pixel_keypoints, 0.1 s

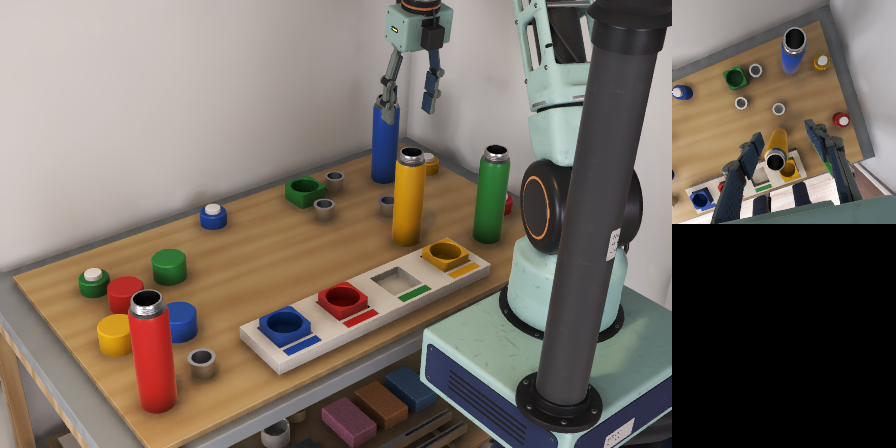R 127 -204 1548, -5 81 59, 85 -27 45, 73. Base. Camera 864, 1 -86 -52

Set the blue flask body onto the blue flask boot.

R574219537544316540586301537 B500500500
